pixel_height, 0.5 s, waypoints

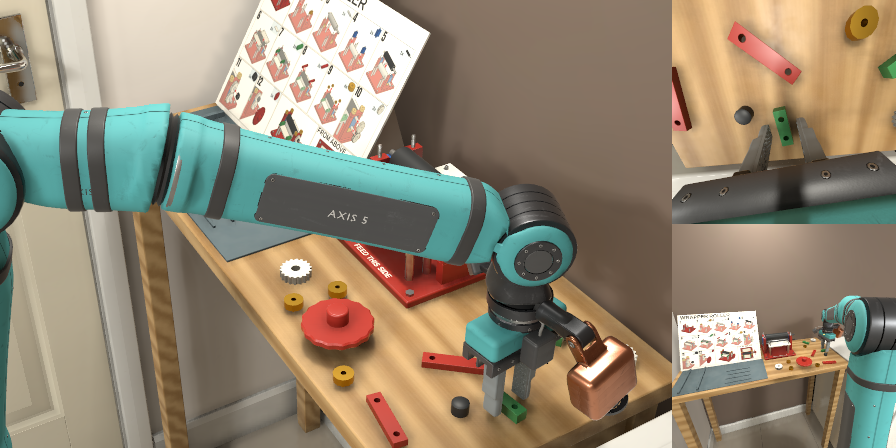R 194 820 838, 0 100 0, 80 0 60, 35. Base. Camera 837, 0 57 82, 100 0 0

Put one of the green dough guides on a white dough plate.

R506398012500500500472 B500500500
